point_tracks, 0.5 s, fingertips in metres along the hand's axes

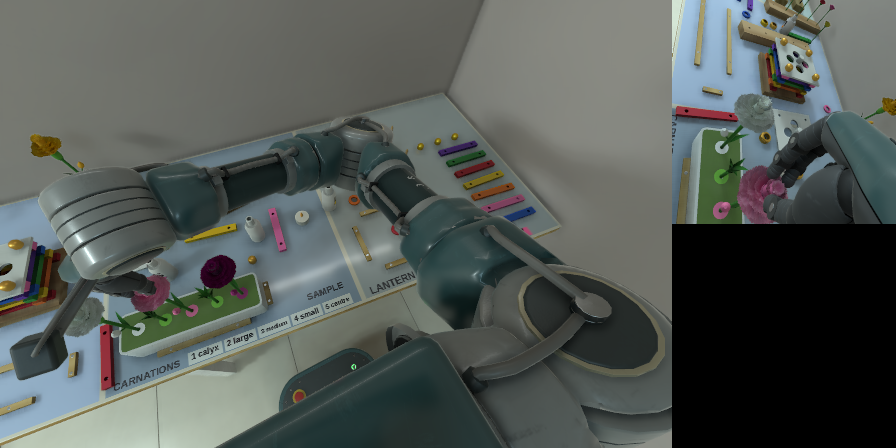R -287 91 399, 0 49 87, -99 -15 9, 12, tips 15 32 125, 24 59 126, 6 60 125, -9 41 61, -21 40 55. Base. Head -26 60. Camera 618, 0 -49 -87
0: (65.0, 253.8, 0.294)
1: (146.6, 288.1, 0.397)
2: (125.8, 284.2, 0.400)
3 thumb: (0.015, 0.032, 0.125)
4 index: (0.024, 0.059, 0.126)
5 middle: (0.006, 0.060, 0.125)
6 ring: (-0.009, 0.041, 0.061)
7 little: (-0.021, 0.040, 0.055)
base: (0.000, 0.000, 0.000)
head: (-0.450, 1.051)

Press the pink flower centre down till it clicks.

0: (67.1, 254.9, 0.297)
1: (142.8, 288.8, 0.400)
2: (131.7, 283.9, 0.404)
3 thumb: (0.015, 0.037, 0.124)
4 index: (0.024, 0.057, 0.125)
5 middle: (0.006, 0.057, 0.125)
6 ring: (-0.010, 0.041, 0.061)
7 little: (-0.021, 0.039, 0.056)
